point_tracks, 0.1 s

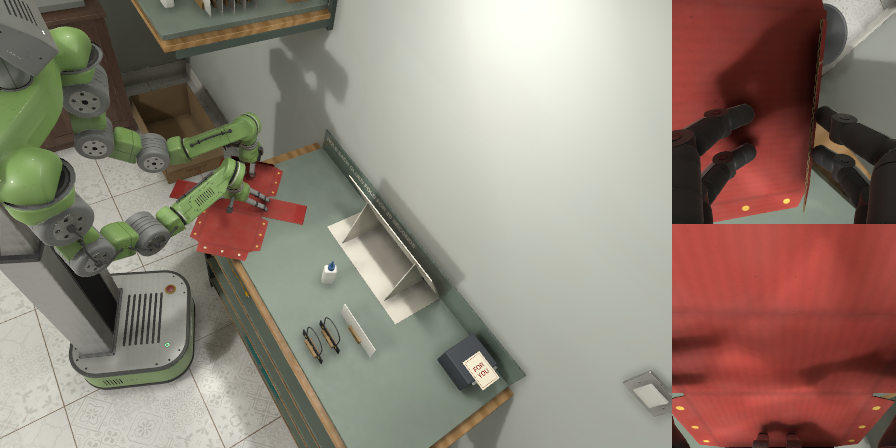R -351 -82 1584, -12 30 95, -98 -17 -7, 126, tips 18 -101 127, 18 104 127, -18 102 129, -18 -103 129. L -319 -221 1653, -12 38 92, 18 -90 39, 47, tips 18 32 147, 18 -32 146, -18 -32 147, -18 33 146. Base. Camera 2108, 15 -57 -81
0: (234.5, 187.8, 1.470)
1: (257.9, 203.9, 1.589)
2: (217.6, 196.9, 1.579)
3: (0.018, -0.101, 0.127)
4: (0.018, 0.104, 0.127)
5: (-0.018, 0.102, 0.129)
6: (-0.018, -0.103, 0.129)
10: (248.4, 147.3, 1.543)
11: (252.8, 156.9, 1.666)
12: (248.2, 172.0, 1.640)
13: (0.018, 0.032, 0.147)
14: (0.018, -0.032, 0.146)
15: (-0.018, -0.032, 0.147)
16: (-0.018, 0.033, 0.146)
base: (0.000, 0.000, 0.000)

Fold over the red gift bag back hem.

0: (234.1, 189.2, 1.475)
1: (257.6, 205.2, 1.593)
2: (217.4, 198.2, 1.583)
3: (0.018, -0.101, 0.128)
4: (0.018, 0.100, 0.130)
5: (-0.018, 0.102, 0.128)
6: (-0.018, -0.102, 0.130)
10: (249.1, 145.7, 1.550)
11: (252.0, 160.6, 1.669)
12: (247.4, 173.9, 1.632)
13: (0.018, 0.031, 0.146)
16: (-0.018, 0.033, 0.147)
